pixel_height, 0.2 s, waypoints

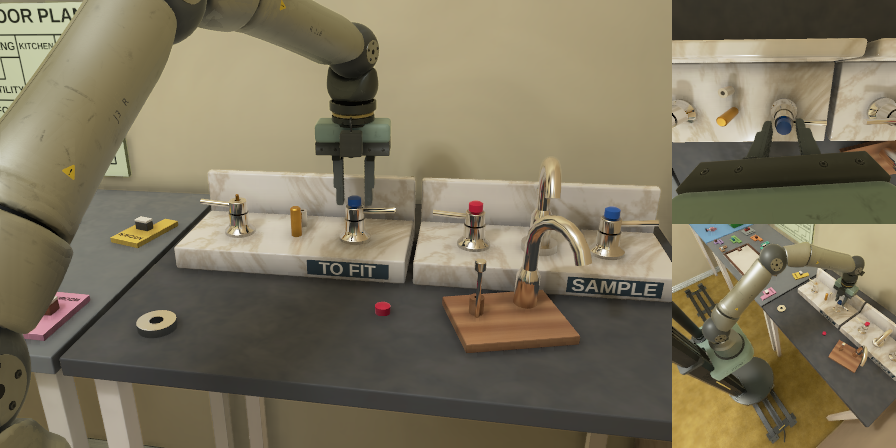R 19 348 931, 0 100 0, 99 0 -12, 33. Base. Camera 460, -1 39 92, 100 3 0

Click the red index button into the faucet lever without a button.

R354187126500500500500 B500500500
